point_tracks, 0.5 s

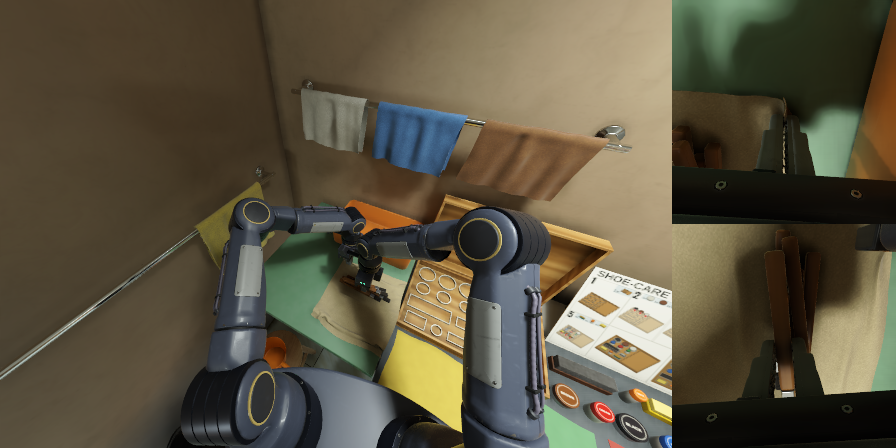R 99 210 764, -1 70 71, 40 -65 64, 14. L 53 144 876, 0 70 71, 50 -62 61, 2. Base. Head 15 45. Camera 737, 0 -70 -71
0: (367.8, 264.6, 0.679)
1: (362.4, 288.8, 0.753)
2: (365.5, 280.5, 0.775)
10: (350.0, 240.0, 0.791)
11: (349.8, 257.9, 0.883)
12: (347.2, 261.9, 0.869)
base: (0.000, 0.000, 0.000)
head: (0.260, 0.787)

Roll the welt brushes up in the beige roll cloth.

0: (366.2, 268.4, 0.685)
1: (361.1, 291.7, 0.761)
2: (364.0, 284.0, 0.781)
10: (349.9, 240.5, 0.793)
11: (349.6, 258.2, 0.885)
12: (346.9, 262.4, 0.871)
head: (0.263, 0.786)
